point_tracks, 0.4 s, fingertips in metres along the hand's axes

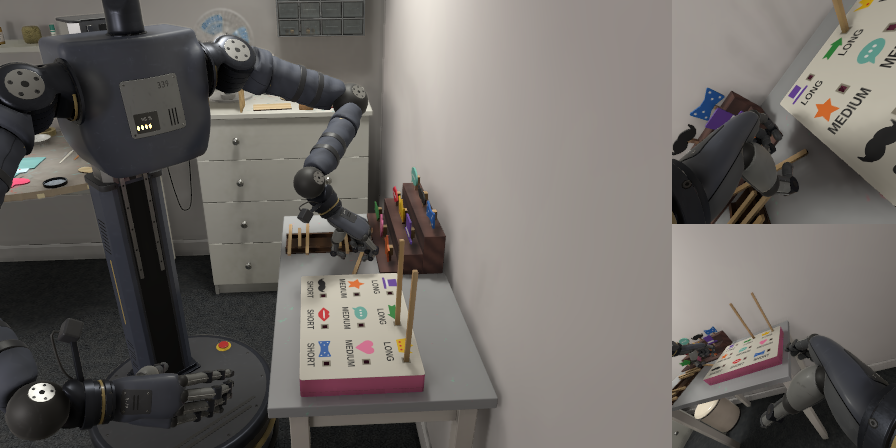R -224 234 844, 30 2 95, 95 5 -30, 96, tips 15 -12 123, 21 106 124, 4 106 125, -13 107 122, -28 104 102. L 43 88 1293, 3 84 54, -97 -10 22, 23, tips 16 -20 106, 17 -73 107, 7 -43 74, -10 -41 66, -21 -40 59. Base. Camera 719, -1 -89 -46
0: (144.0, 393.3, 0.730)
1: (161.4, 366.8, 0.862)
2: (225.6, 376.9, 0.827)
3 thumb: (0.015, -0.012, 0.123)
4 index: (0.021, 0.106, 0.124)
5 middle: (0.004, 0.106, 0.125)
6 ring: (-0.013, 0.107, 0.122)
7 little: (-0.028, 0.104, 0.102)
10: (352.1, 217.4, 1.229)
11: (344.3, 258.6, 1.298)
12: (361.7, 260.7, 1.288)
13 thumb: (0.016, -0.020, 0.106)
14 index: (0.017, -0.073, 0.107)
15 middle: (0.007, -0.043, 0.074)
16 ring: (-0.010, -0.041, 0.066)
17 little: (-0.021, -0.040, 0.059)
base: (0.000, 0.000, 0.000)

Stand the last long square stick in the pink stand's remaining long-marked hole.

0: (143.8, 393.0, 0.730)
1: (161.3, 366.6, 0.862)
2: (225.5, 376.7, 0.827)
10: (352.9, 206.8, 1.236)
11: (343.7, 250.7, 1.296)
12: (361.8, 252.8, 1.286)
13 thumb: (0.016, -0.019, 0.106)
14 index: (0.016, -0.074, 0.107)
15 middle: (0.007, -0.044, 0.073)
16 ring: (-0.010, -0.041, 0.065)
17 little: (-0.021, -0.039, 0.060)
